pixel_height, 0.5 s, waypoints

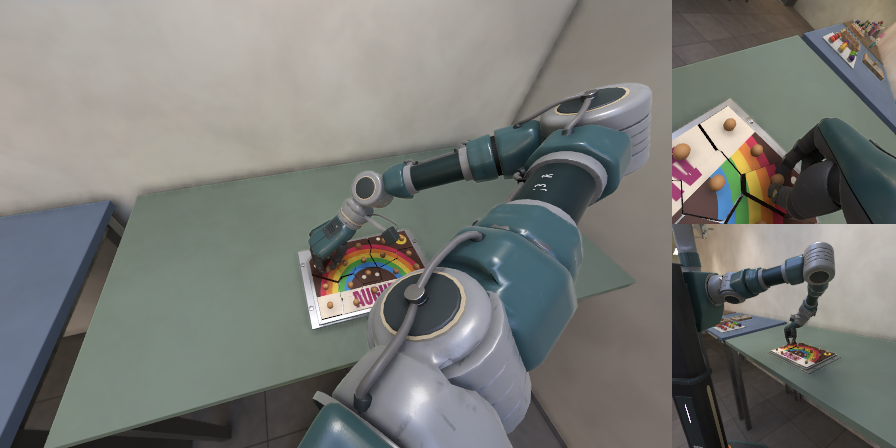R -20 540 332, -4 100 -3, -90 -5 -43, 2, tips 15 35 125, 16 59 126, 6 45 65, -10 42 58, -21 41 52. Base. Head -55 49. Camera 583, 0 75 66, 100 0 0

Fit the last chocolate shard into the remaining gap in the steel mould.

R327268036500500500498t501509498i501492497m500499500r500500500l500499501 B500500500
